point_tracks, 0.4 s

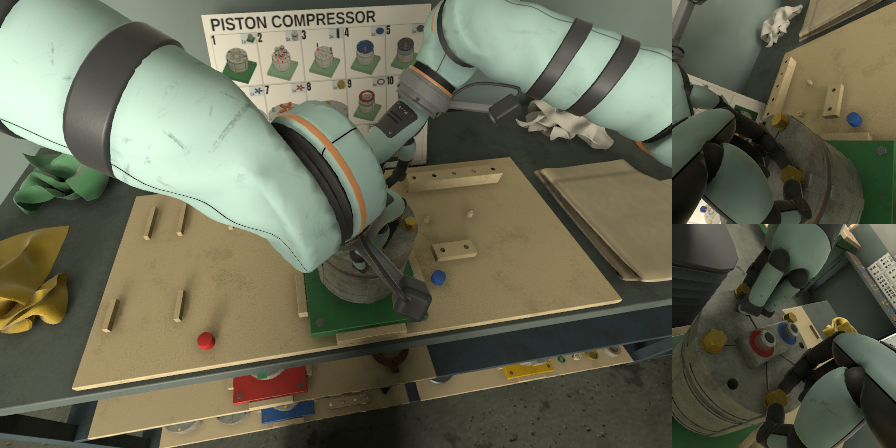R 57 -45 417, -1 63 78, -87 37 -31, 4, tips 15 26 90, 15 48 92, 6 37 56. L 44 32 356, 0 62 78, -54 66 -53, 4, tips 15 -26 90, 17 -48 93, 5 -37 56. Base. Head -1 37. Camera 460, 0 -63 -78
0: (390.4, 107.6, 0.323)
1: (385.0, 186.4, 0.420)
2: (369.8, 192.6, 0.413)
3: (0.015, 0.026, 0.090)
4: (0.015, 0.048, 0.092)
5: (0.006, 0.037, 0.056)
10: (387.8, 172.0, 0.262)
11: (368.4, 258.3, 0.349)
12: (378.5, 243.4, 0.362)
13: (0.015, -0.026, 0.090)
14: (0.017, -0.048, 0.093)
15: (0.005, -0.037, 0.056)
base: (0.000, 0.000, 0.000)
head: (-0.017, 0.646)

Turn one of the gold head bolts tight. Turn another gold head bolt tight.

0: (391.2, 107.3, 0.325)
1: (385.6, 189.1, 0.418)
2: (370.8, 189.1, 0.418)
3: (0.015, 0.028, 0.089)
4: (0.016, 0.044, 0.090)
10: (391.3, 172.4, 0.262)
11: (368.1, 255.0, 0.352)
12: (382.8, 248.1, 0.359)
13: (0.015, -0.031, 0.088)
14: (0.017, -0.040, 0.087)
15: (0.005, -0.037, 0.055)
